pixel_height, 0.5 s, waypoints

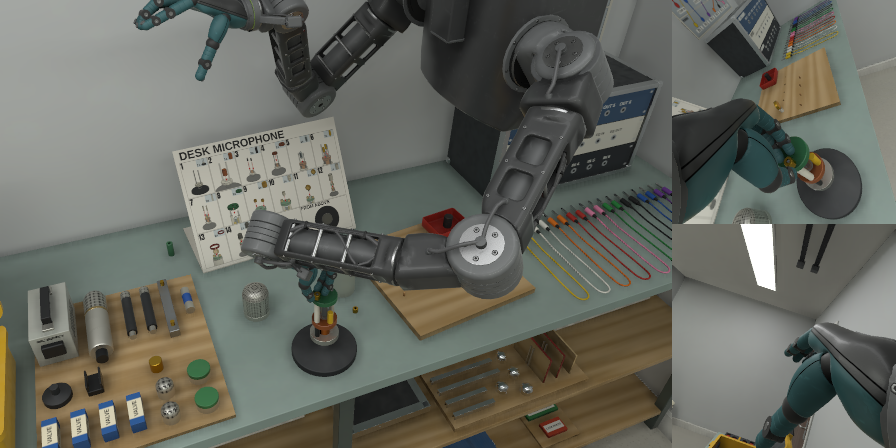R -251 380 926, -57 57 -59, -59 -79 -19, 96, tips 15 -12 123, 21 106 124, 4 106 125, -13 107 122. L -23 822 828, 0 100 0, -64 0 -77, 14, tips 15 -32 124, 24 -62 125, 6 -60 125, -10 -42 58. Base. Camera 1009, 1 62 78, 100 -2 0

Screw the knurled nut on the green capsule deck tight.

R174049629501500500500t500500500 L316292187500384500502t500501500i500499500m500497501r500502507 B500500500
